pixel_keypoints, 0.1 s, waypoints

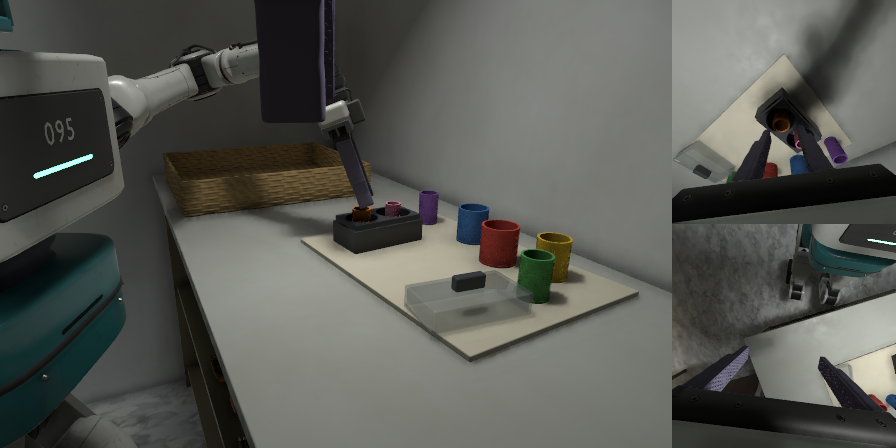R -15 -74 253, 1 95 32, 2 -32 95, 128. L 50 -50 835, 35 90 27, 6 -31 95, 48. Base. Camera 1094, -1 -95 -31

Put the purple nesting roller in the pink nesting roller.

R464061501 L524346533546434530547448533 B500500500
